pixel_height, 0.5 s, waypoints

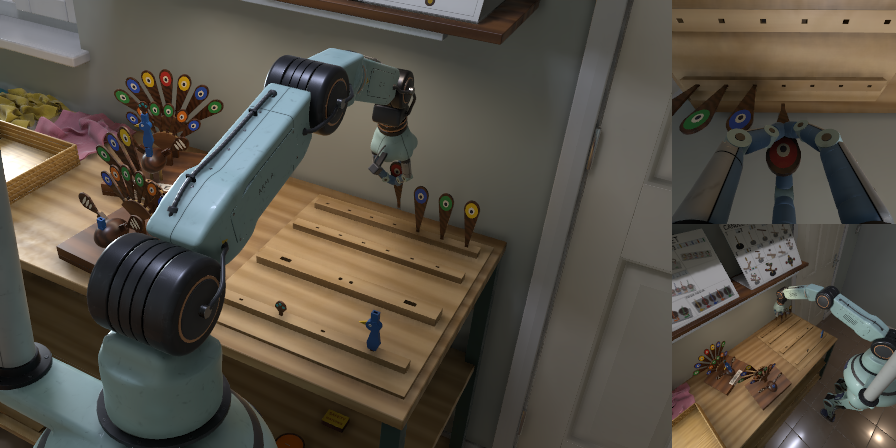R 155 772 1332, 14 95 27, -55 -15 82, 0, tips 0 -6 145, 6 3 145, -9 6 146. Base. Camera 919, 2 56 83, 100 -3 0

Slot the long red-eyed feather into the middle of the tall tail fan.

R365161189500500500522t500520486i475486478m527485479 B500500500
